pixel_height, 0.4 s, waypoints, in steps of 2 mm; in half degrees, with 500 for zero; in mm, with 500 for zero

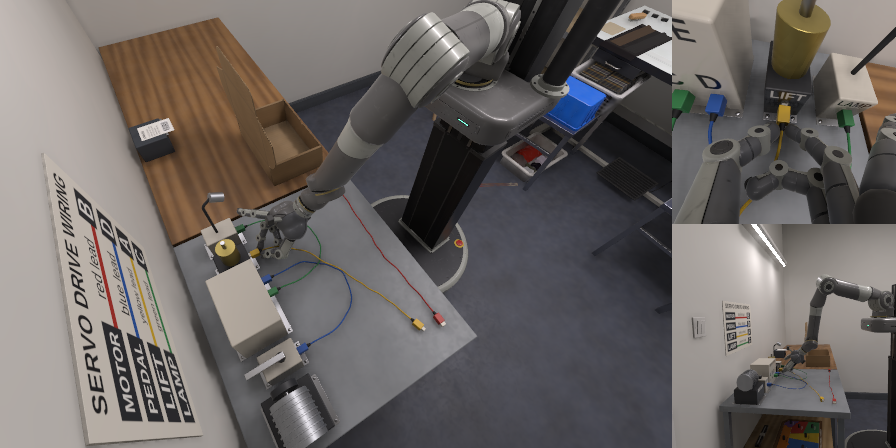R -200 822 441, -66 70 -28, -51 -14 85, 5, tips 0 -18 176, 30 125 157, 0 11 178, -30 -25 119. Camera 1669, 1 84 54, 100 -1 0

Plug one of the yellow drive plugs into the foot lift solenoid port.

R259248424500500500497t500502500i500502497m500499500r500500500
